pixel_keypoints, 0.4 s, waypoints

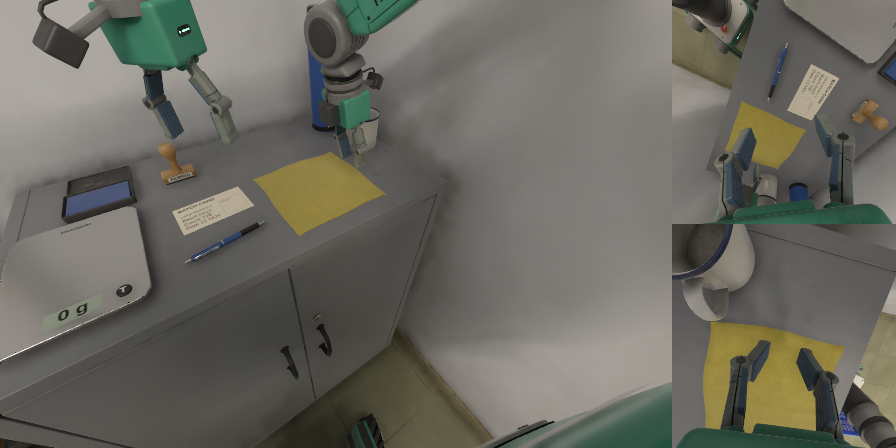R 33 -138 543, 14 64 76, 56 58 -59, 36. L -175 -119 343, 5 67 74, -96 -17 21, 72. Base. Camera 1226, 0 -72 -70

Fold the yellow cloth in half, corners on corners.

R507337554506407544522425547 L362252661384379636419398616 B500500500
